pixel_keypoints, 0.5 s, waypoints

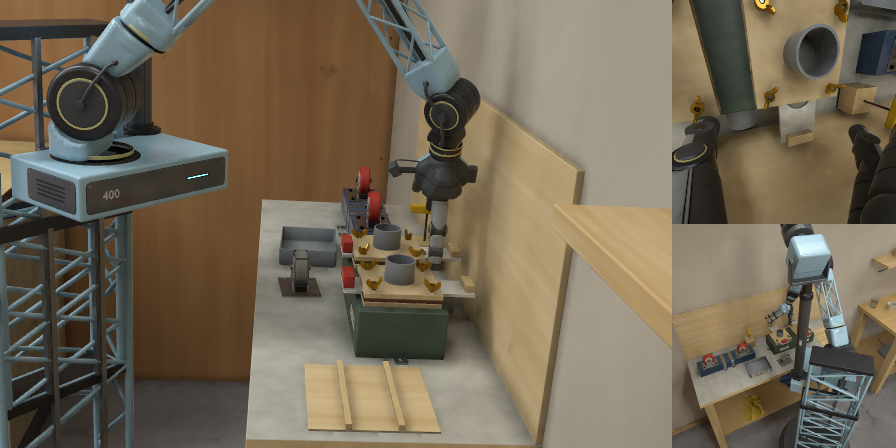R 192 10 1684, -6 79 61, 5 -60 80, 152, tips 0 -90 177, 30 125 157, 0 91 178, -30 123 159. Camera 672, 6 -95 -30

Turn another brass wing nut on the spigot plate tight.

R576427501573543501561464501t500497498r500503497
